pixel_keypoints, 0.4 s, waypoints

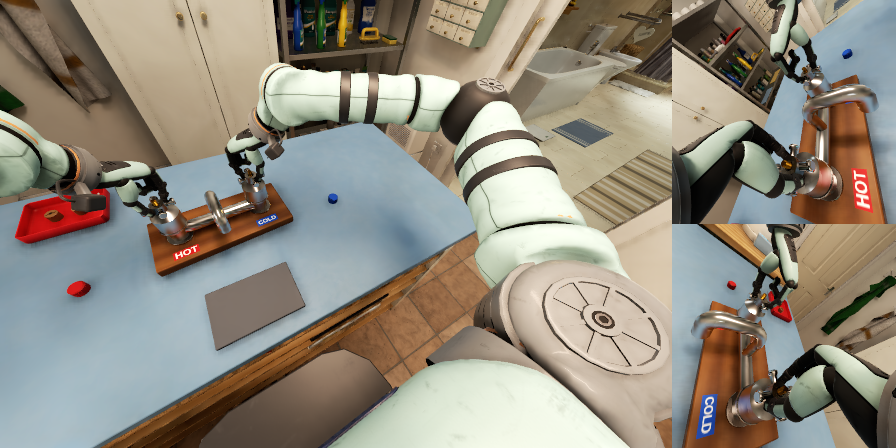R -188 -106 488, -9 61 79, -98 -21 5, 13, tips 13 21 105, 13 56 105, 6 38 53. L -338 -37 421, -8 61 79, -22 76 -61, 13, tips 13 -21 105, 13 -56 106, 5 -38 53. Base. Camera 466, 8 -60 -79

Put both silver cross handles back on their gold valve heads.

R398348500423430500404424502t500492500i500508500m500500503 L276386500313482493328458506t500507500i500492500m500500503
